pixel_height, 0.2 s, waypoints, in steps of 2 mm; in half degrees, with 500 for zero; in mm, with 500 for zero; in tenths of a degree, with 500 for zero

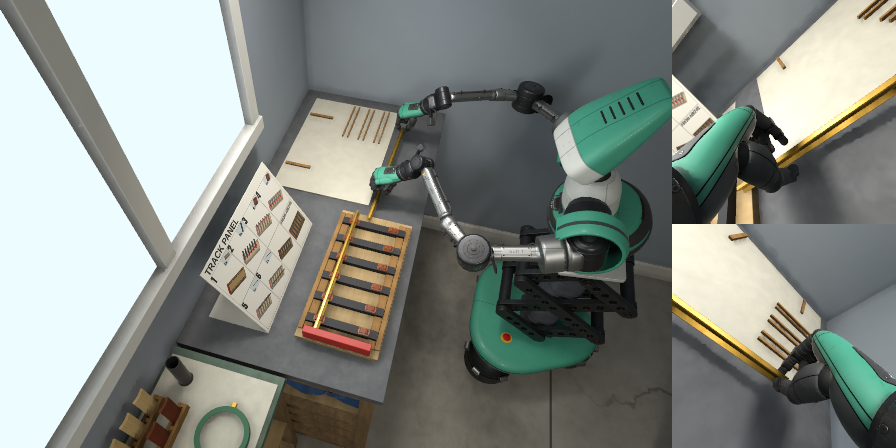R 261 1176 1354, -7 99 15, -95 -11 28, 0, tips 15 39 124, 16 56 125, 6 45 63, -10 43 56, -22 42 51. L 154 1198 1060, -13 99 2, 94 13 -32, 18, tips 15 -23 124, 15 -70 126, 6 -44 75, -9 -40 66, -21 -39 60. Base. Camera 2046, 0 80 60, 100 0 0

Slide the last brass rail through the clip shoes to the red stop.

R402128435499500499501t500513496i502488495m500500500r500499500l501500500 L379189423500500500497t500497500i500503500m500500499r500500500l500500499 B500500500
